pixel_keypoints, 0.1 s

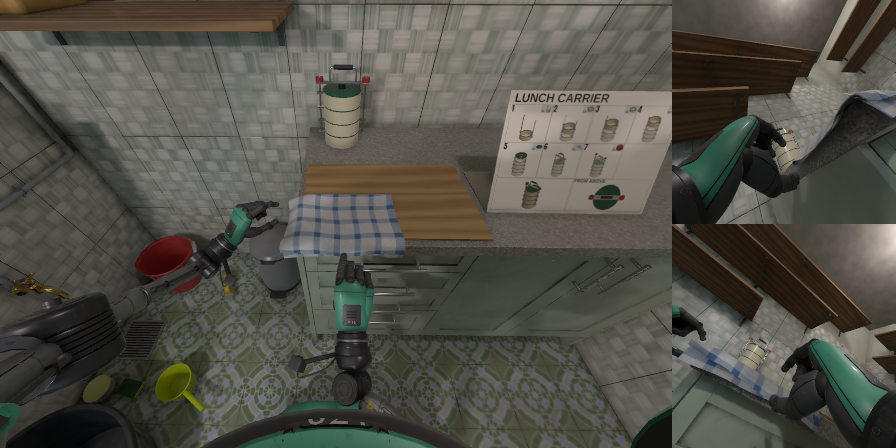R 17 98 549, 1 -50 87, 1 -87 -50, 24, tips 15 20 124, 15 74 126, 6 43 74, -10 40 66, -21 39 59. L -173 -29 684, 74 -32 60, -16 77 61, 28, tips 15 -17 124, 15 -77 125, 6 -44 74, -10 -40 66, -21 -39 59. Base. Head 0 45. Camera 1389, 0 -67 -74

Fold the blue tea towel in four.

R506627502504576505505551499t500500500i500500500m500500500l499500500 L396504500438495503438471496t500500500i500501500m500500500r500500500l500500500 B500500500
